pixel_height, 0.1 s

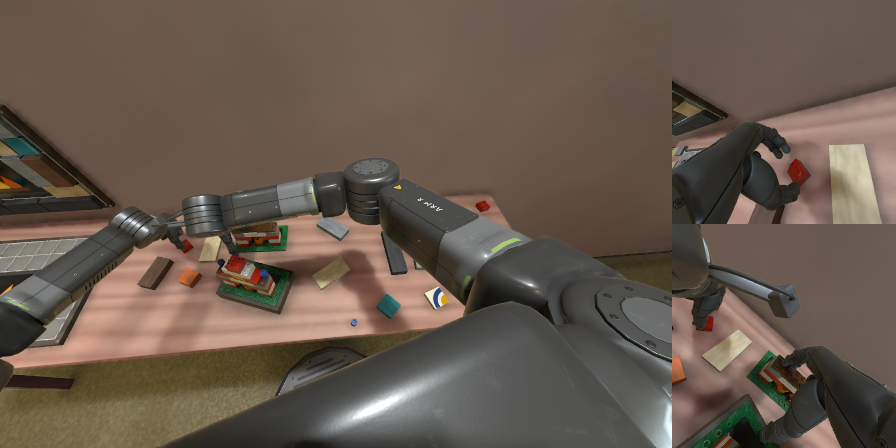R -265 549 349, 1 100 -8, -18 8 98, 91, tips 15 -6 124, 24 100 126, 6 100 127, -10 40 66, -21 39 60. L -470 615 387, 0 100 0, 58 0 -82, 43, tips 14 -18 124, 24 -76 125, 6 -76 126, -9 -40 66, -21 -39 60. Base. Head -20 54. Camera 663, 0 81 59, 100 0 0

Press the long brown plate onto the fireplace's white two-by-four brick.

R242237123498500500499t501499500i500500499m501500499r500500500l500500499 L179238048499483500499t500500500i500500500m500500500r500500500l500500500 B500500500
